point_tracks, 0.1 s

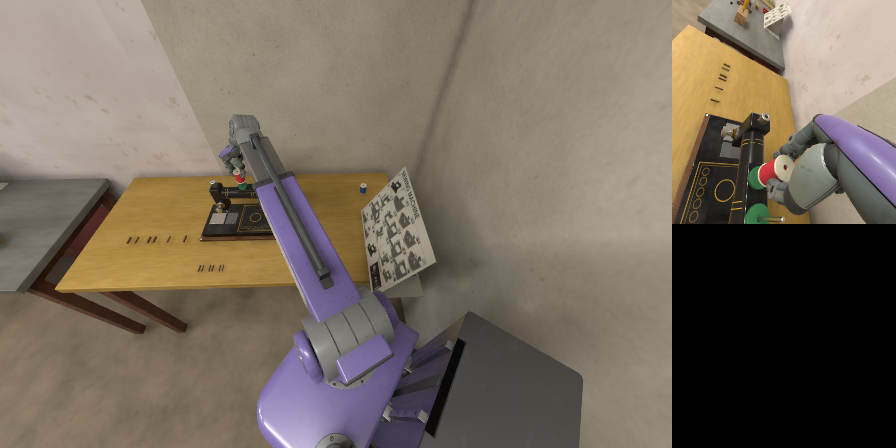R -357 -185 878, 5 60 80, -88 -36 32, 23, tips 15 27 122, 24 64 123, 7 65 123, -8 28 64, -17 31 56. Base. Head -55 52. Camera 1669, 0 -61 -79
0: (223.2, 143.8, 0.783)
1: (241.3, 173.9, 0.872)
2: (232.5, 170.5, 0.885)
3: (0.015, 0.027, 0.122)
4: (0.024, 0.064, 0.123)
5: (0.007, 0.065, 0.123)
6: (-0.008, 0.028, 0.064)
7: (-0.017, 0.031, 0.056)
base: (0.000, 0.000, 0.000)
head: (-0.958, 0.908)

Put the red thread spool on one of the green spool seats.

0: (225.2, 148.8, 0.798)
1: (241.2, 177.3, 0.889)
2: (235.7, 175.1, 0.898)
3: (0.017, 0.039, 0.119)
4: (0.023, 0.058, 0.122)
5: (0.007, 0.060, 0.122)
6: (-0.008, 0.028, 0.062)
7: (-0.017, 0.031, 0.057)
